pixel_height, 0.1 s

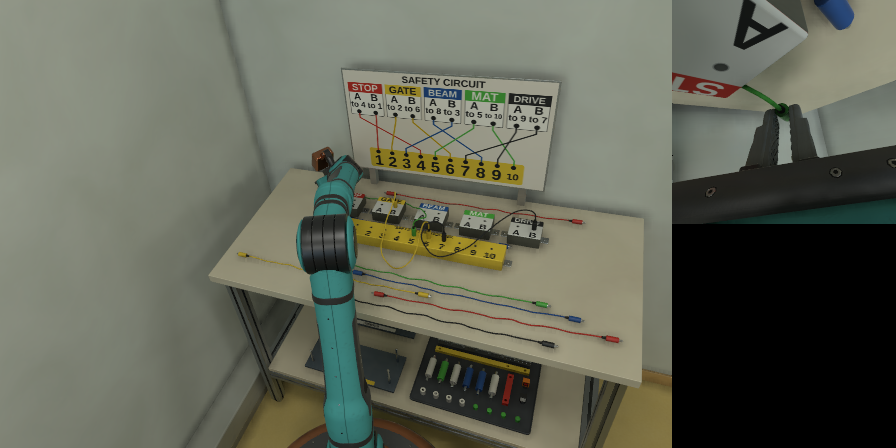R -186 1091 1454, -39 66 64, -85 0 -53, 13. Base. Camera 1150, -9 66 75, 99 14 0

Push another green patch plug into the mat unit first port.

R324175105499500499487 B500500500
